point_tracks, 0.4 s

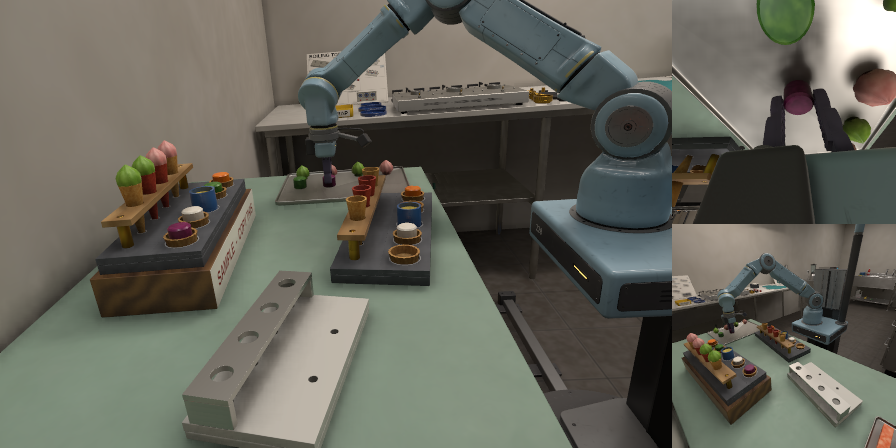R -19 -109 1082, 8 93 36, 3 -37 93, 29. Base. Camera 1186, -8 -93 -37
0: (322.4, 124.7, 1.038)
1: (326.4, 179.3, 1.059)
2: (327.4, 173.5, 1.105)
base: (0.000, 0.000, 0.000)

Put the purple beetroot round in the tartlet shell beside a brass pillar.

0: (323.5, 110.2, 1.006)
1: (327.5, 166.7, 1.028)
2: (328.6, 161.5, 1.071)
